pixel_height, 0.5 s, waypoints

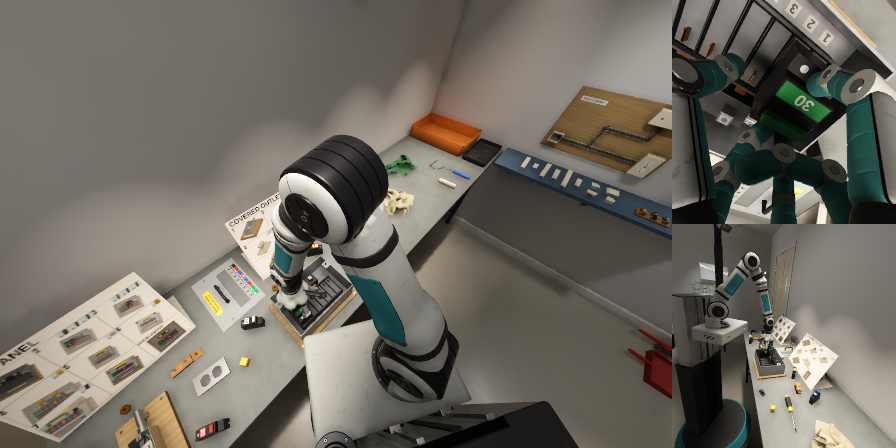R -140 799 289, -3 100 0, -89 -3 -46, 49, tips 0 -61 147, 41 -13 148, -12 -17 93, -10 12 150, -15 -4 150. Base. Camera 921, 0 77 64, 100 0 0

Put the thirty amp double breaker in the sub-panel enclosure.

R296304113500500500485t500500500i488504497m500500500r505496497l506501498 B500500500
